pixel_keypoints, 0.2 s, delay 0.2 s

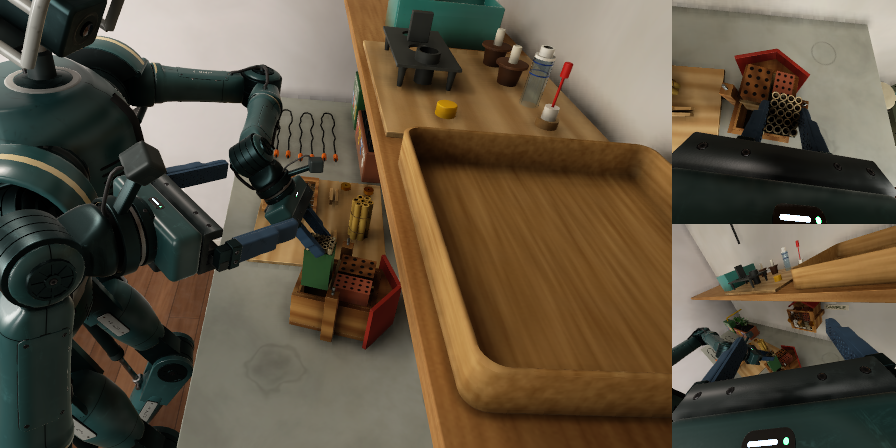R -91 -26 551, 69 -25 68, 68 55 -49, 110. L -30 34 990, 56 73 38, -20 57 -80, 41. Base. Camera 822, 11 -80 -60

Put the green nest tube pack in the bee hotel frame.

L446460506480544508487519503 B500500500
